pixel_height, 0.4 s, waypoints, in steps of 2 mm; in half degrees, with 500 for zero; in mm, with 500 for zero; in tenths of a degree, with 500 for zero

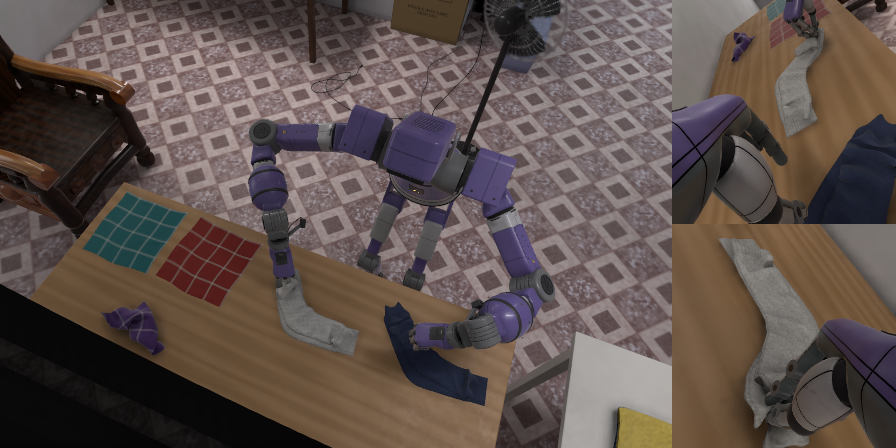R -136 1339 614, -2 99 10, 16 10 -98, 0, tips 16 36 125, 24 47 125, 8 49 126, -10 43 56. L 259 1222 361, 0 100 -1, 98 0 -18, 24, tips 15 -19 124, 15 -74 125, 7 -43 74, -10 -40 66. Base. Camera 2184, 1 86 52, 100 -1 0

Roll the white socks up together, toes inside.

R289280433530498505500t502525490i496489496m496489493r500500500 L423340481500500500499t500500500i500500500m500500500r500500500 B500500500
